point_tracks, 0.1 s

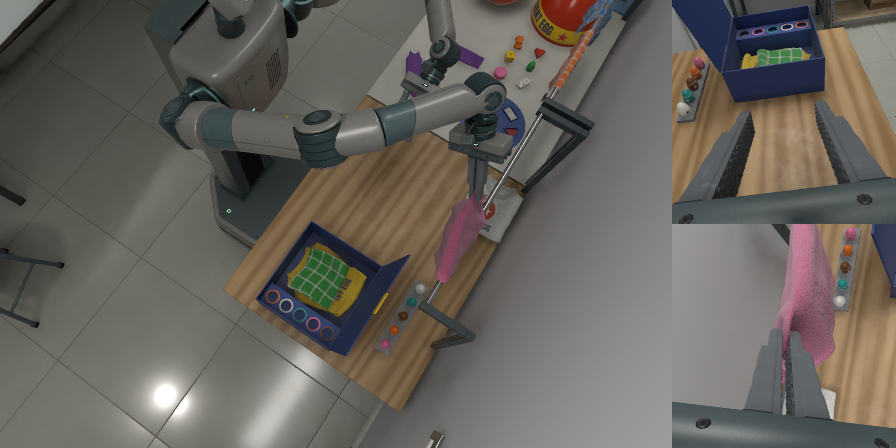R 334 -72 1133, 14 74 65, -76 -35 55, 5. L 191 -277 1430, -48 84 25, -84 -52 16, 60. Base. Camera 1586, 1 -30 -95
0: (478.2, 150.2, 1.054)
1: (479.9, 194.3, 1.126)
2: (470.3, 191.0, 1.140)
10: (419.2, 95.0, 1.400)
11: (387.1, 124.7, 1.436)
12: (409.9, 137.8, 1.424)
base: (0.000, 0.000, 0.000)

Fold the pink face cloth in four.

0: (474.5, 141.3, 1.039)
1: (476.6, 184.9, 1.115)
2: (468.8, 182.3, 1.126)
10: (419.1, 94.9, 1.400)
11: (387.0, 124.7, 1.436)
12: (409.9, 137.7, 1.424)
